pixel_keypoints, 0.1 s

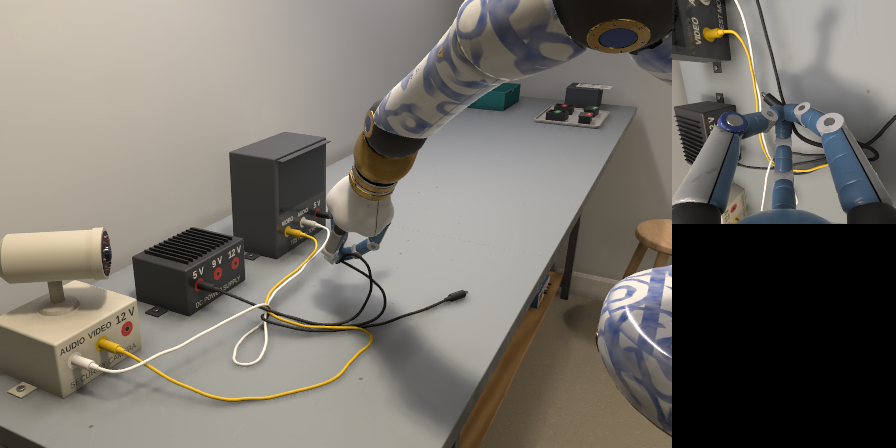R 6 39 943, -26 60 75, 38 78 -50, 0, tips 0 -6 145, 6 2 146, -6 3 146. Base. Camera 455, 1 -93 -36

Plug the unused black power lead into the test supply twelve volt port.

R521461507481525503498561494t500520487i472485476m526486478 B500500500
